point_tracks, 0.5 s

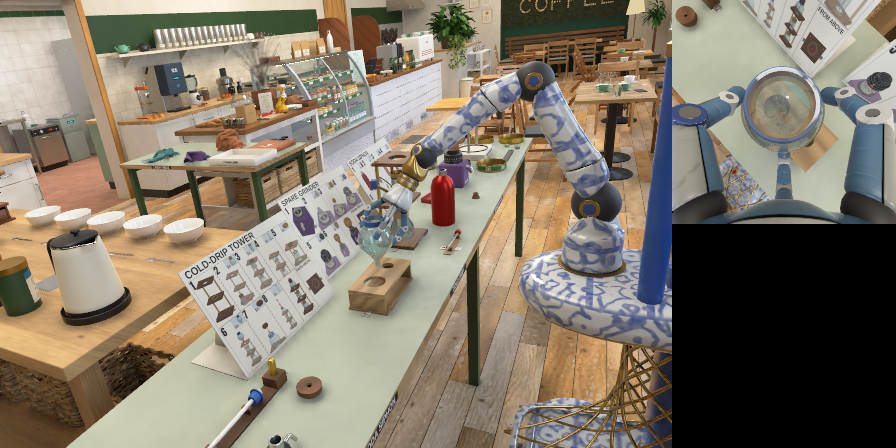R 118 26 1358, -49 86 12, 12 -7 99, 92, tips 0 -55 146, 46 27 146, -47 27 146. Base. Camera 1535, -12 -92 -36
0: (398.7, 195.3, 1.344)
1: (376.4, 234.1, 1.302)
2: (377.6, 230.5, 1.413)
3: (0.000, -0.055, 0.146)
4: (0.046, 0.027, 0.146)
5: (-0.047, 0.027, 0.146)
base: (0.000, 0.000, 0.000)

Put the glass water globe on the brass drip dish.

0: (412.8, 161.8, 1.380)
1: (386.4, 196.9, 1.361)
2: (392.9, 196.2, 1.454)
3: (0.000, -0.036, 0.144)
4: (0.021, 0.012, 0.141)
5: (-0.022, 0.014, 0.142)
